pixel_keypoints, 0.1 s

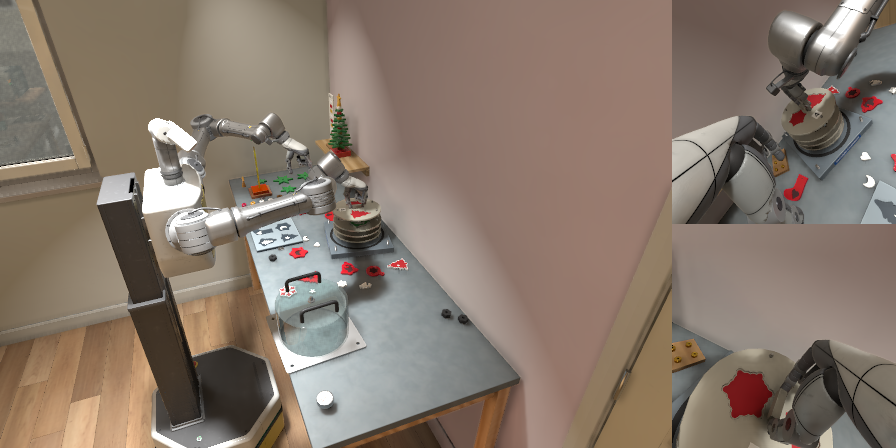R 89 -81 1790, 4 85 52, 99 -10 10, 22, tips 14 23 134, 16 74 135, 7 48 68, -11 47 60. L -155 -227 1841, 3 85 52, -99 -2 10, 43, tips 12 -10 134, 16 -91 135, 7 -47 80, -11 -44 71. Base. Camera 1845, -3 -85 -52

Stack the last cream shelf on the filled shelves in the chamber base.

R520435500517474503524472502t503524494i503479494m500499500r500499500 L461381500456420500471420500t499501500i500501500m500500500r500500500 B500500500
